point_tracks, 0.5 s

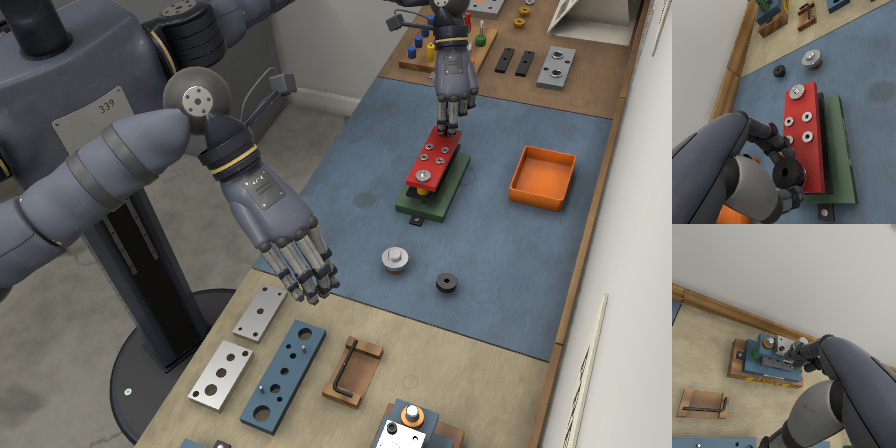R -48 40 780, 10 66 74, 68 50 -54, 96, tips 15 -12 123, 21 106 124, 4 106 125, -13 107 122, -28 104 102. L 210 -199 1223, 10 66 75, 0 -75 66, 30, tips 15 -25 124, 24 -69 126, 6 -70 125, -10 -40 60, -21 -40 54. Camera 915, -10 -66 -74
0: (280.1, 186.9, 0.690)
1: (266.7, 231.6, 0.811)
2: (327.9, 281.5, 0.749)
3: (0.015, -0.012, 0.123)
4: (0.021, 0.106, 0.124)
5: (0.004, 0.106, 0.125)
6: (-0.013, 0.107, 0.122)
7: (-0.028, 0.104, 0.102)
10: (445.9, 67.5, 1.133)
11: (442.7, 111.5, 1.239)
12: (445.5, 128.1, 1.207)
13: (0.015, -0.025, 0.124)
14: (0.024, -0.069, 0.126)
15: (0.006, -0.070, 0.125)
16: (-0.010, -0.040, 0.060)
17: (-0.021, -0.040, 0.054)

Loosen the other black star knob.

0: (280.9, 188.0, 0.690)
1: (267.4, 232.5, 0.810)
2: (328.6, 282.4, 0.748)
10: (446.2, 67.9, 1.133)
11: (436.5, 117.1, 1.231)
12: (452.4, 123.5, 1.214)
13: (0.016, -0.034, 0.122)
14: (0.023, -0.065, 0.125)
15: (0.006, -0.065, 0.123)
16: (-0.010, -0.041, 0.056)
17: (-0.021, -0.041, 0.052)
